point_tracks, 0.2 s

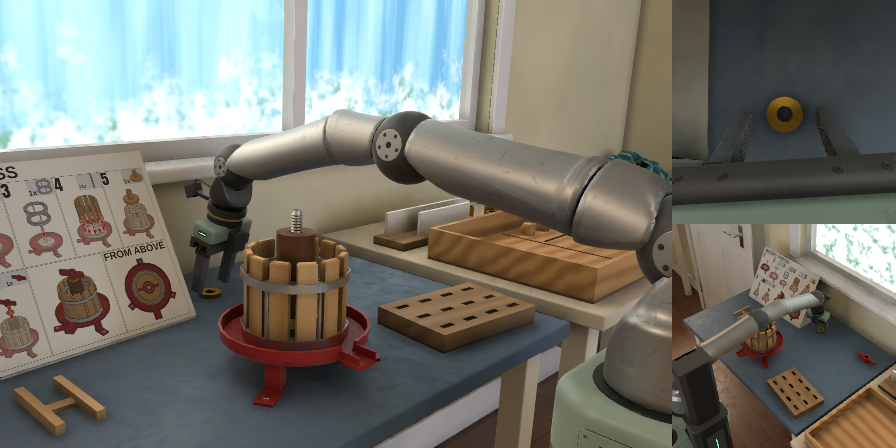R -228 102 1262, -26 90 35, 49 -19 85, 64. Base. Camera 434, 3 -97 -23
0: (223.6, 219.6, 1.220)
1: (195.3, 285.1, 1.226)
2: (224.8, 273.3, 1.297)
base: (0.000, 0.000, 0.000)

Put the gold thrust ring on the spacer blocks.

0: (222.8, 226.7, 1.224)
1: (194.6, 291.9, 1.230)
2: (224.0, 279.6, 1.301)
